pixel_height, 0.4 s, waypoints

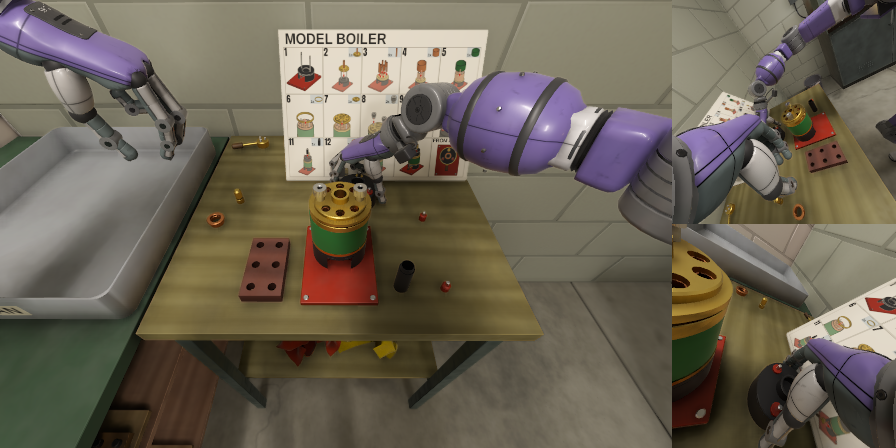R 46 384 446, 0 100 0, -86 0 52, 96, tips 15 -11 123, 24 104 125, 6 104 125, -10 40 66. L -225 181 286, 0 100 0, -97 0 -26, 26, tips 15 -27 124, 24 -68 126, 7 -67 125, -10 -40 66. Base. Head 0 48. Camera 414, 0 74 67, 100 0 0

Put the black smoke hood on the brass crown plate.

R356188030500500500483t500510501i500488500m500490500r500500500 L146146233500500500499t500500500i500501499m500500500r500501499
